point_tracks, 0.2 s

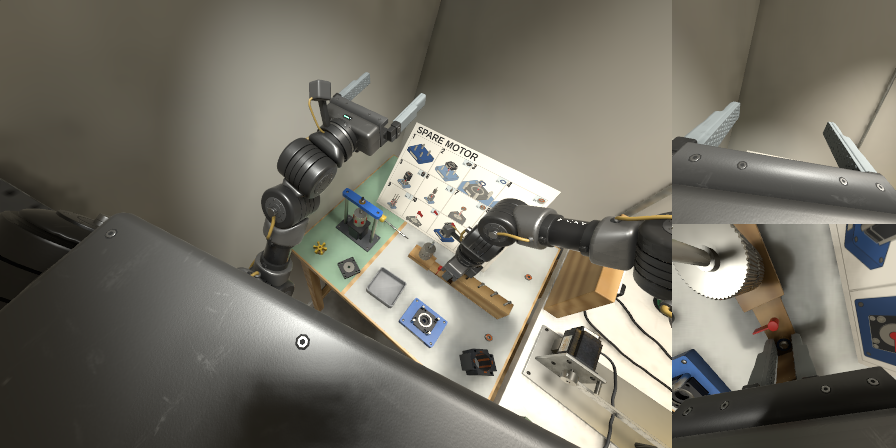R 347 151 759, 0 53 85, 79 -52 32, 21. L 96 -235 442, 68 -70 20, 71 56 -44, 110. Base. Camera 750, 0 -53 -85
0: (466.4, 256.1, 0.657)
1: (444.4, 276.4, 0.752)
2: (453.1, 268.5, 0.766)
10: (343.5, 133.2, 0.417)
11: (420.3, 103.2, 0.413)
12: (361.4, 79.4, 0.470)
base: (0.000, 0.000, 0.000)

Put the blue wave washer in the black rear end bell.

0: (466.5, 255.9, 0.657)
1: (444.7, 276.1, 0.752)
2: (453.0, 268.5, 0.765)
10: (343.6, 133.3, 0.417)
11: (420.5, 103.2, 0.413)
12: (361.5, 79.4, 0.470)
